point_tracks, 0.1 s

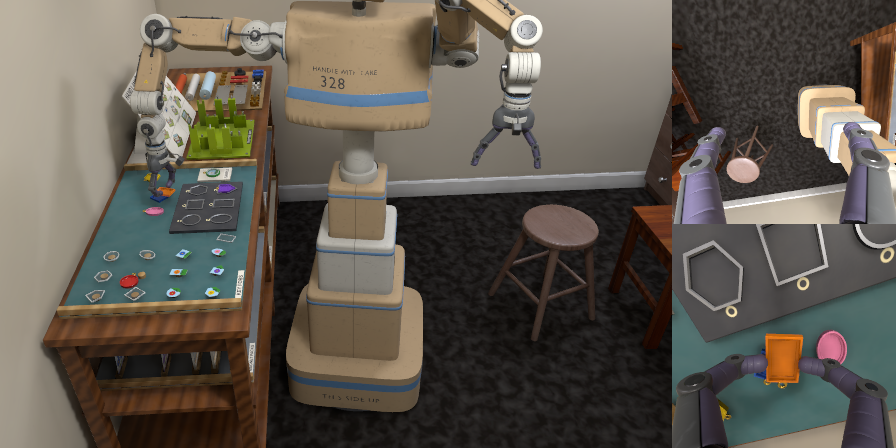R -545 -102 1923, 0 82 58, -31 55 -77, 30, tips 0 -24 130, 0 22 131. L 411 -150 1456, 2 81 58, -99 -6 11, 126, tips 0 75 146, 0 -74 147. Base. Camera 1070, -1 -82 -58
0: (157.3, 157.8, 1.853)
1: (167.9, 187.0, 1.942)
2: (159.6, 194.9, 1.903)
3: (0.000, -0.024, 0.130)
4: (0.000, 0.022, 0.131)
10: (512.9, 115.2, 1.386)
11: (474.4, 159.5, 1.464)
12: (536.4, 162.3, 1.448)
13: (0.000, 0.075, 0.146)
14: (0.000, -0.074, 0.147)
base: (0.000, 0.000, 0.000)

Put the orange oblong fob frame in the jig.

0: (177.7, 158.5, 1.842)
1: (186.1, 188.9, 1.925)
2: (181.8, 194.7, 1.897)
3: (0.000, -0.021, 0.128)
4: (0.000, 0.016, 0.128)
10: (512.9, 115.1, 1.386)
11: (474.3, 159.4, 1.464)
12: (536.3, 162.3, 1.448)
